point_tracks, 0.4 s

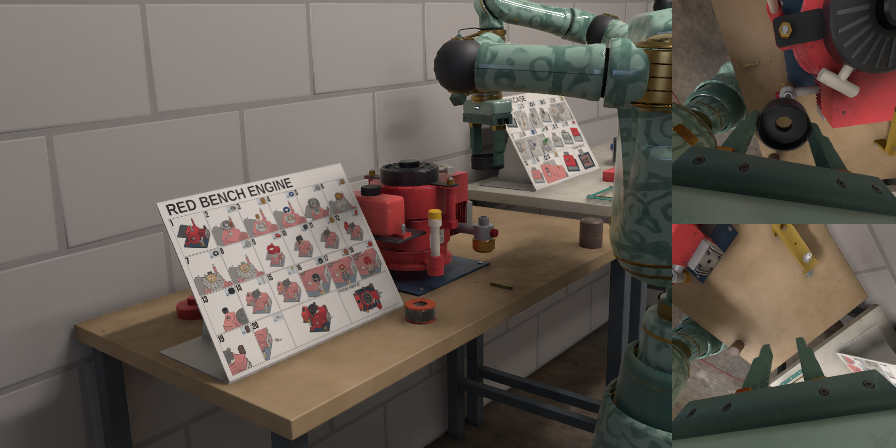R 391 -329 1890, 5 97 24, -29 -21 93, 34. L 316 -138 1578, 6 97 24, -40 -19 89, 67. Base. Camera 1263, -5 -97 -24
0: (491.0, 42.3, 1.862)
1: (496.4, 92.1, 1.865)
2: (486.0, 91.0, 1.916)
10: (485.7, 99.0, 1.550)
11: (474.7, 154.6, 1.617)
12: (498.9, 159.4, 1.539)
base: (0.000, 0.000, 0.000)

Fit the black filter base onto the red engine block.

0: (491.0, 42.2, 1.862)
1: (496.4, 92.0, 1.865)
2: (486.0, 91.0, 1.916)
10: (482.3, 131.2, 1.570)
11: (469.1, 185.7, 1.628)
12: (496.9, 190.1, 1.569)
